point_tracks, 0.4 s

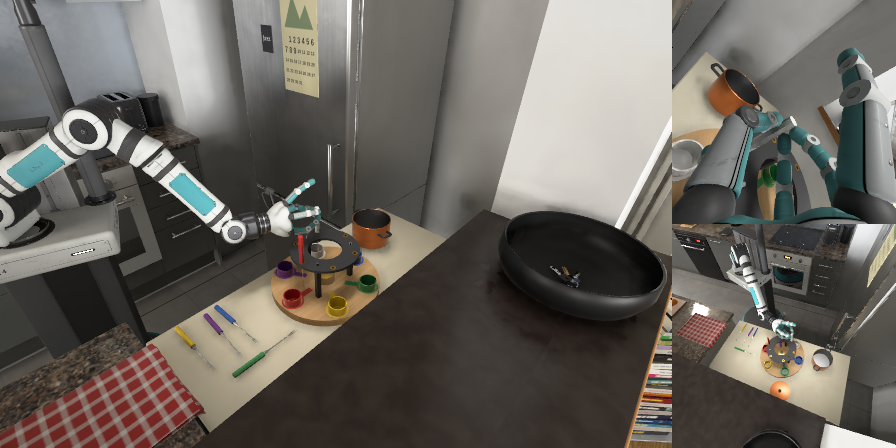R -65 -35 1120, 90 -20 39, 44 51 -74, 16, tips 0 -17 146, 91 -30 144, 9 12 145, -9 13 145, -98 -32 141. Base. Camera 809, 0 -83 -55
0: (276.5, 219.4, 1.074)
1: (311.7, 209.0, 1.134)
2: (316.3, 214.6, 1.107)
3: (0.000, -0.017, 0.146)
4: (0.091, -0.030, 0.144)
5: (0.009, 0.012, 0.145)
6: (-0.009, 0.013, 0.145)
7: (-0.098, -0.032, 0.141)
base: (0.000, 0.000, 0.000)

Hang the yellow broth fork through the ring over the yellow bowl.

0: (275.0, 211.7, 1.057)
1: (309.5, 200.4, 1.126)
2: (316.8, 209.4, 1.084)
3: (0.000, -0.026, 0.147)
4: (0.111, -0.036, 0.131)
5: (0.015, 0.021, 0.145)
6: (-0.015, 0.021, 0.147)
7: (-0.111, -0.037, 0.130)
